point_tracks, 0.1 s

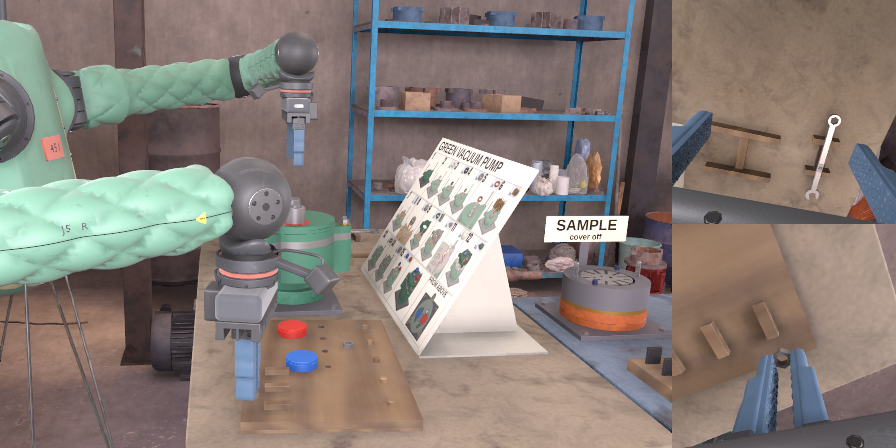R -98 177 769, -3 97 22, -8 22 -97, 12. L -86 -141 1448, -3 97 22, -17 -22 96, 110. Camera 389, 3 -98 -22
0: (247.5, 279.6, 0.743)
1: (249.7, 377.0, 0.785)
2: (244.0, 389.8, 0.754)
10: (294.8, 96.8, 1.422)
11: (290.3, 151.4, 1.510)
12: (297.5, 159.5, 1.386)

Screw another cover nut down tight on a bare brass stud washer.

0: (248.3, 241.1, 0.747)
1: (249.8, 340.8, 0.787)
2: (245.3, 350.3, 0.761)
10: (294.7, 96.7, 1.422)
11: (290.2, 151.3, 1.511)
12: (297.4, 159.4, 1.386)
